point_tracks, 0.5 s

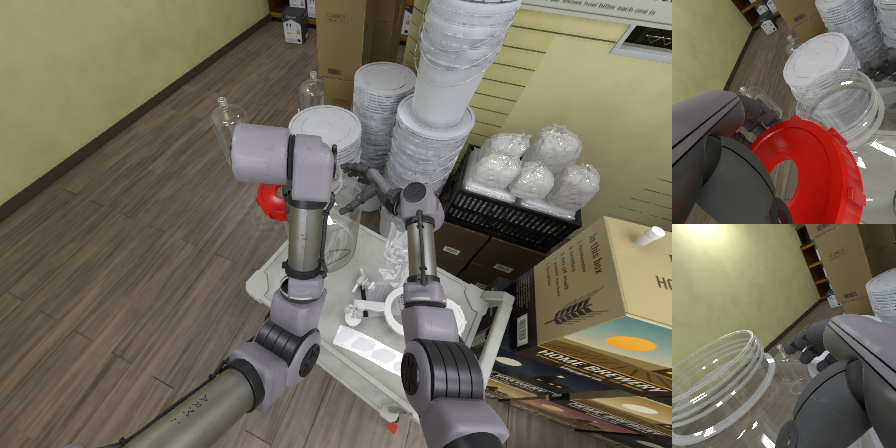R 20 -91 725, -89 16 42, 6 -89 46, 96, tips 15 -20 119, 27 112 120, 5 115 120, -17 116 117, -41 109 98. L -100 -68 582, 0 56 83, 17 82 -55, 96, tips 15 25 117, 27 -111 120, 5 -116 120, -16 -110 120, -41 -106 100. Base. Head 18 56. Camera 1717, 0 -56 -83
0: (387.2, 177.7, 0.675)
1: (341.5, 207.2, 0.698)
2: (343.5, 170.4, 0.751)
3: (0.015, -0.020, 0.119)
4: (0.027, 0.112, 0.120)
5: (0.005, 0.115, 0.120)
6: (-0.017, 0.116, 0.117)
7: (-0.041, 0.109, 0.098)
10: (277.7, 145.2, 0.482)
11: (289.6, 212.5, 0.550)
12: (285.3, 170.8, 0.614)
13: (0.015, 0.025, 0.117)
14: (0.027, -0.111, 0.120)
15: (0.005, -0.116, 0.120)
16: (-0.016, -0.110, 0.120)
17: (-0.041, -0.106, 0.100)
base: (0.000, 0.000, 0.000)
head: (0.315, 0.977)

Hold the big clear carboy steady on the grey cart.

0: (386.3, 180.9, 0.683)
1: (341.2, 209.5, 0.707)
2: (343.1, 173.9, 0.759)
3: (0.015, -0.010, 0.122)
4: (0.027, 0.106, 0.122)
5: (0.005, 0.112, 0.121)
6: (-0.017, 0.113, 0.118)
7: (-0.041, 0.110, 0.098)
10: (277.7, 145.2, 0.482)
11: (289.5, 212.6, 0.550)
12: (285.2, 170.9, 0.614)
13: (0.015, 0.008, 0.124)
14: (0.029, -0.104, 0.122)
15: (0.003, -0.105, 0.123)
16: (-0.017, -0.109, 0.120)
17: (-0.040, -0.106, 0.100)
head: (0.314, 0.977)
